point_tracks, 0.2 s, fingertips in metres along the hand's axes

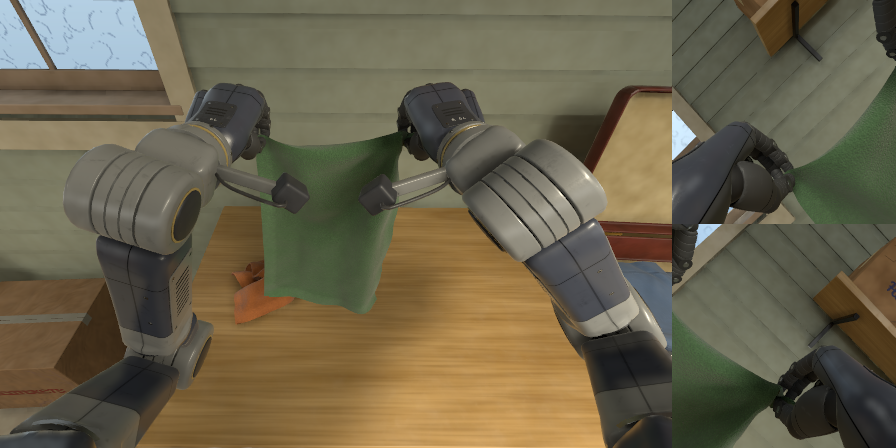R 104 -117 438, 0 4 100, -18 -98 4, 2, tips 16 44 122, 21 63 127, 4 60 127, -12 52 122, -27 53 109. L -108 -118 441, 0 4 100, -17 98 -4, 0, tips 16 -46 122, 19 -61 126, 4 -55 124, -13 -51 121, -27 -54 109. Base. Head 0 43. Camera 1522, 1 -73 -68
0: (437.3, 103.1, 0.318)
1: (410.8, 146.8, 0.437)
2: (407.9, 131.5, 0.438)
3 thumb: (0.016, 0.044, 0.122)
4 index: (0.021, 0.063, 0.127)
5 middle: (0.004, 0.060, 0.127)
6 ring: (-0.012, 0.052, 0.122)
7 little: (-0.027, 0.053, 0.109)
10: (229.7, 103.3, 0.321)
11: (257.2, 146.3, 0.441)
12: (259.8, 132.5, 0.441)
13 thumb: (0.016, -0.046, 0.122)
14 index: (0.019, -0.061, 0.126)
15 middle: (0.004, -0.055, 0.124)
16 ring: (-0.013, -0.051, 0.121)
17 little: (-0.027, -0.054, 0.109)
base: (0.000, 0.000, 0.000)
head: (0.001, 0.749)

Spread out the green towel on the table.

0: (442.8, 103.5, 0.318)
1: (414.4, 146.2, 0.438)
2: (411.8, 132.3, 0.438)
3 thumb: (0.019, 0.065, 0.112)
4 index: (0.020, 0.041, 0.119)
5 middle: (0.005, 0.050, 0.122)
10: (235.1, 102.9, 0.321)
11: (261.0, 146.0, 0.440)
12: (263.6, 132.1, 0.441)
13 thumb: (0.019, -0.066, 0.111)
14 index: (0.019, -0.041, 0.118)
15 middle: (0.005, -0.048, 0.121)
17 little: (-0.027, -0.053, 0.109)
base: (0.001, -0.040, 0.000)
